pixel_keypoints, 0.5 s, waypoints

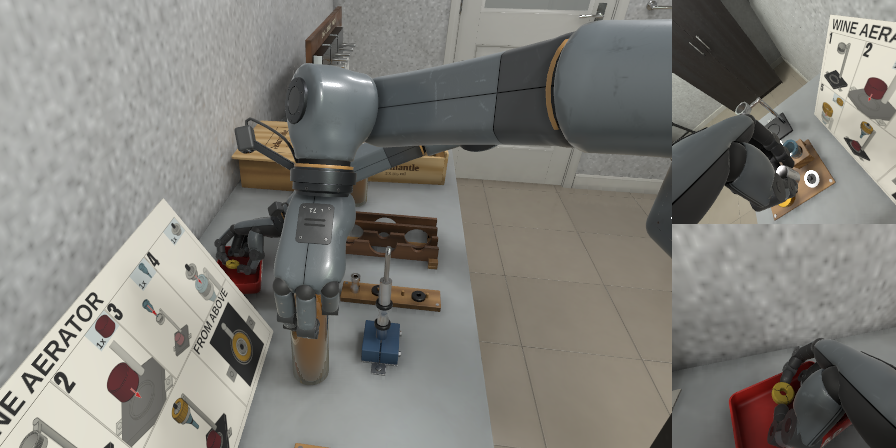R -211 91 956, -41 91 2, -76 -35 54, 14, tips 18 25 108, 26 66 109, 6 45 64, -14 43 57. L -35 95 517, 1 73 68, 12 -68 73, 11, tips 16 -32 123, 25 -60 125, 6 -60 124, -14 -43 56. Camera 616, 1 -84 -54

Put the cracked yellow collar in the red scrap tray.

R420485500403570498390559501t500497500i500504500m500500500r500500500 L460509499469615492466637507t502490498i500508497m500503499r500500500
